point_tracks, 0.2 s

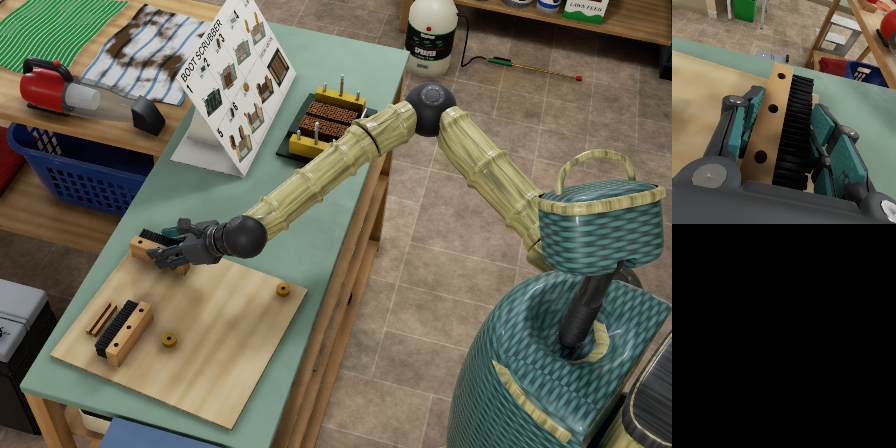R -364 52 1765, -80 11 59, 37 -68 63, 51. Camera 1417, 5 -66 -75
0: (204.8, 241.4, 1.694)
1: (156.9, 258.7, 1.742)
2: (173.7, 235.5, 1.787)

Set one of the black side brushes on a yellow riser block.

0: (204.4, 240.7, 1.691)
1: (157.6, 256.3, 1.743)
2: (172.0, 236.2, 1.781)
